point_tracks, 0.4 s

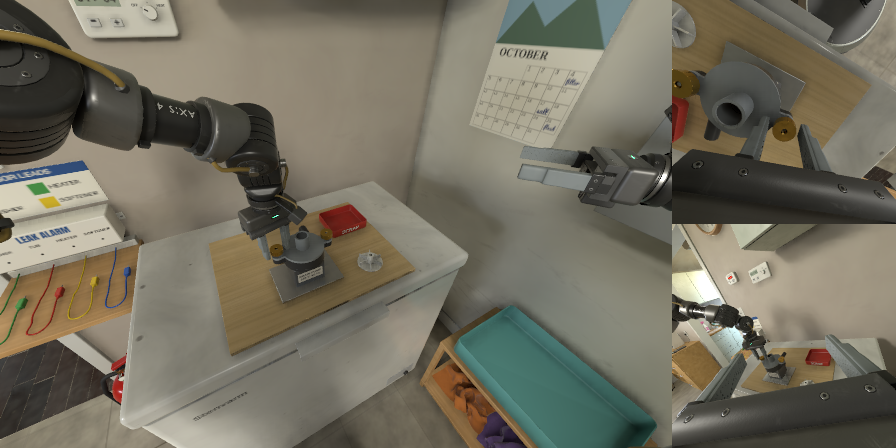R 305 -98 399, -83 -29 47, 55 -43 72, 110. L -137 57 584, 0 78 63, -75 41 -51, 41. Base. Camera 549, 0 -78 -62
0: (634.5, 175.8, 0.343)
1: (528.5, 172.5, 0.353)
2: (528.8, 151.4, 0.446)
10: (266.6, 204.7, 0.508)
11: (263.6, 253.9, 0.568)
12: (286.6, 241.7, 0.599)
base: (0.000, 0.000, 0.000)

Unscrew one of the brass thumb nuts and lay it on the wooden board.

0: (634.6, 175.8, 0.343)
1: (528.6, 172.5, 0.353)
2: (528.8, 151.3, 0.446)
10: (266.4, 204.8, 0.508)
11: (271.0, 249.5, 0.579)
12: (279.4, 246.2, 0.587)
